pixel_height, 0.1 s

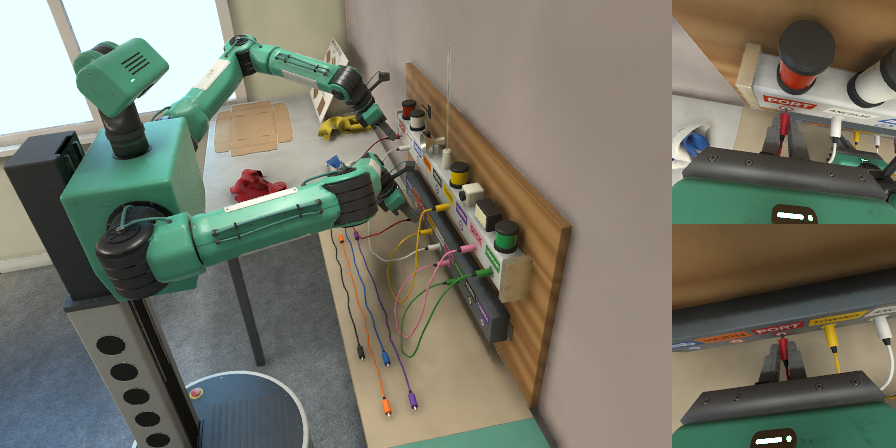R 135 807 1198, 57 82 9, 16 0 -99, 12. L 97 635 1373, 57 82 9, 16 0 -99, 12. Base. Camera 913, -6 56 83, 99 10 0

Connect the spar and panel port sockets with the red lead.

R415215106500500500488 L393133279500500500488 B500500500
